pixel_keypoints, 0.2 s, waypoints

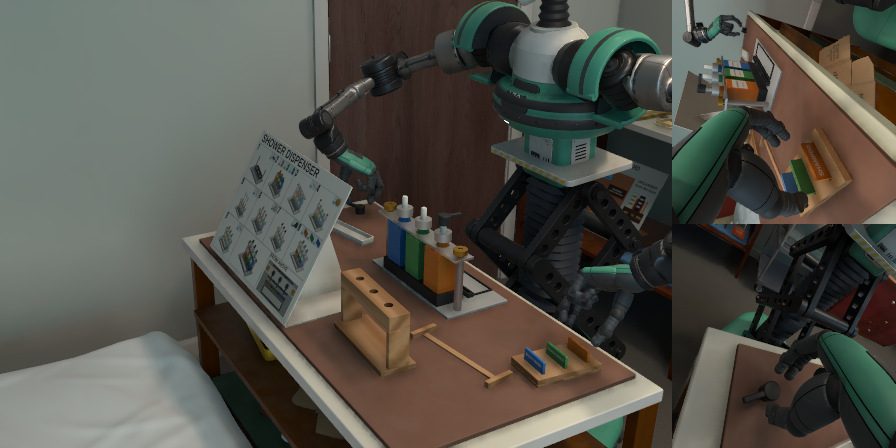R 58 -63 2042, 1 92 40, 99 -5 9, 34, tips 15 22 124, 24 71 125, 7 71 125, -10 40 66, -22 39 60. L 416 174 1414, -51 85 14, 38 36 -85, 63, tips 15 -8 124, 24 -86 125, 7 -86 125, -10 -40 66, -21 -39 59. Base. Camera 1627, -1 -92 -40

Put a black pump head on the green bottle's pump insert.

R523400503513471503532469503t500502500i500499500m500497500r500500500l500500500 L783563500760671498728634501t500500500i500500500m500500500r500500499l500500499 B500500500
